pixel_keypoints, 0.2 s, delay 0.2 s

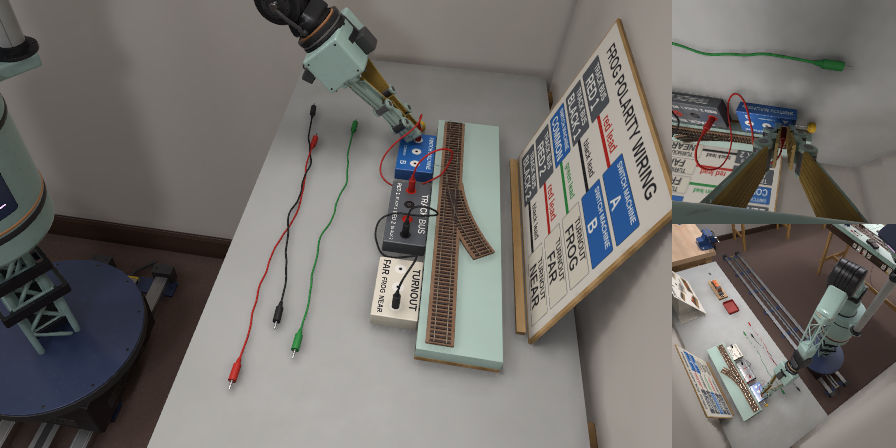R 140 -188 1114, 66 60 45, 18 -71 68, 10. Base. Camera 1595, 0 -69 -73

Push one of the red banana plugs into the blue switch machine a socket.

R532287498570364494571344503 B500500500
